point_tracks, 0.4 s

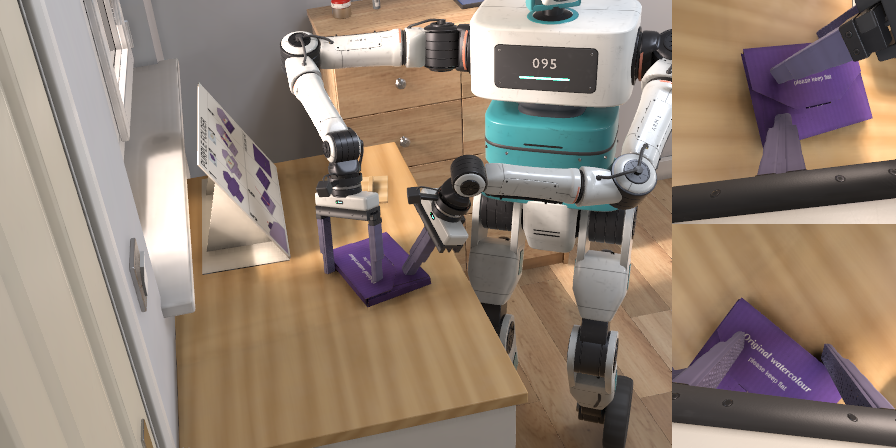R 34 96 1768, 9 96 27, -79 -10 60, 111. L 150 88 1743, -35 68 64, -33 -73 59, 0. Base. Camera 1064, -10 -83 -54
0: (347.0, 213.4, 1.736)
1: (378.0, 274.1, 1.728)
2: (326.8, 265.7, 1.807)
10: (434.8, 226.2, 1.666)
11: (407.5, 262.8, 1.749)
12: (411.2, 270.3, 1.737)
base: (0.000, 0.000, 0.000)

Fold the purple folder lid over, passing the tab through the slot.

0: (340.1, 197.1, 1.716)
1: (371.5, 258.4, 1.710)
2: (320.0, 250.3, 1.788)
10: (435.1, 230.6, 1.670)
11: (408.5, 267.2, 1.753)
12: (412.4, 274.7, 1.741)
